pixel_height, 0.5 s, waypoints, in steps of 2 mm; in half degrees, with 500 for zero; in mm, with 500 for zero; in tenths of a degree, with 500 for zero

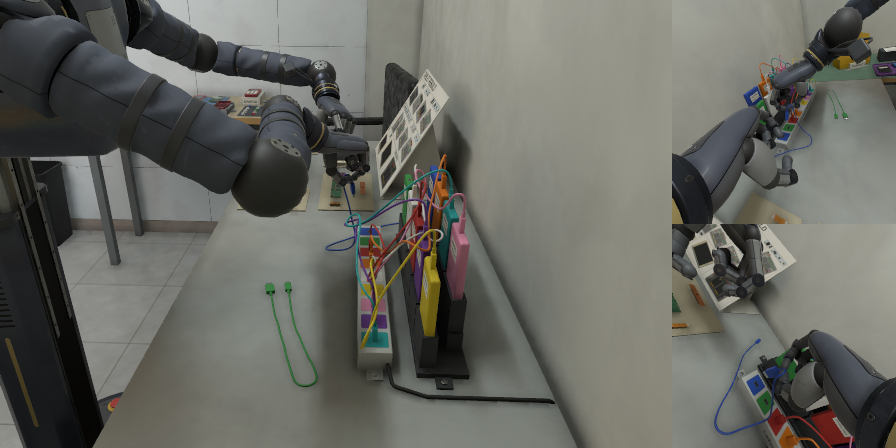R 41 378 972, 30 95 9, 81 -30 50, 0, tips 17 38 107, 20 53 109, 7 46 63, -10 43 56, -22 42 51. L -23 354 1109, -20 86 -47, -59 28 76, 18, tips 17 -23 107, 17 -69 108, 6 -44 74, -10 -40 66, -22 -39 60. Base. Camera 1265, 0 44 90, 100 -1 0

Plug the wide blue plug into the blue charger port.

R325174454478450466500t505524482i505478481m500499500r500500500l501499500 L330167451439492528498t500498499i500500500m500500500r500500500l501500499 B500500500
